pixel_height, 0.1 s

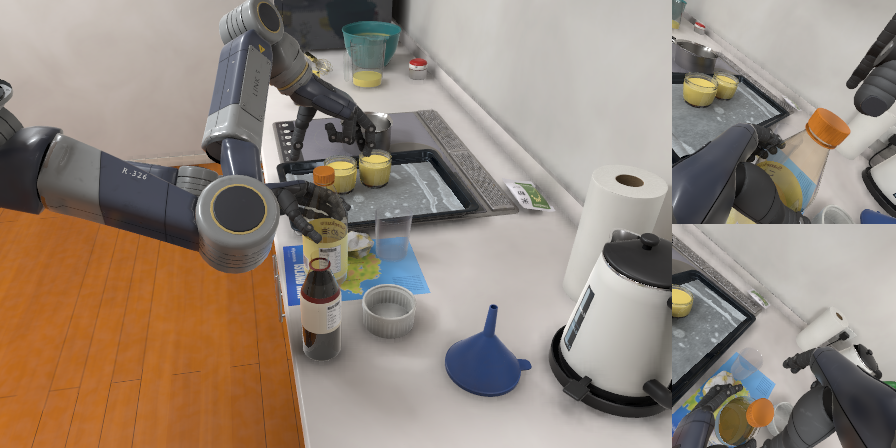R -11 414 846, 0 100 0, 97 0 23, 96, tips 15 -12 123, 23 105 125, 7 106 125, -10 41 66, -22 39 60. L -14 553 848, 80 42 -42, -46 0 -89, 88, tips 15 5 124, 21 -98 126, 4 -98 125, -12 -99 122, -27 -97 106. Camera 678, 0 55 83, 100 1 0

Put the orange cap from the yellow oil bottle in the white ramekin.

R328151261500501500483t500516502i500489501m500489500l500500500 L327220125500500500486t501483501i500507500m500505500r500503500l499500500
